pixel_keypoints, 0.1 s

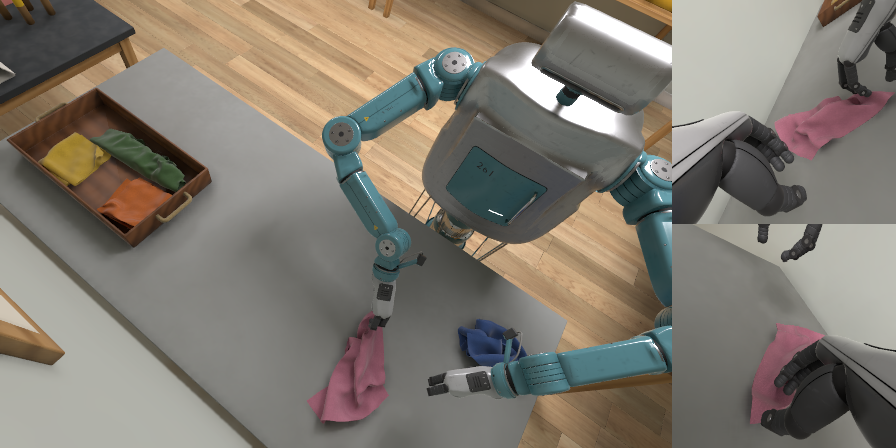R 109 236 969, -13 50 86, -15 84 -52, 31, tips 15 24 125, 21 69 125, 4 70 126. L 242 362 823, -21 48 85, 97 -4 25, 30, tips 15 -25 124, 21 -69 125, 4 -69 125. Base. Camera 1792, 12 -47 -87

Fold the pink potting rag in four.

R551615500541620502539652498t500500500i500500500m500500500 L633727500614734499598739501t500500500i500499501m500501500 B500500500
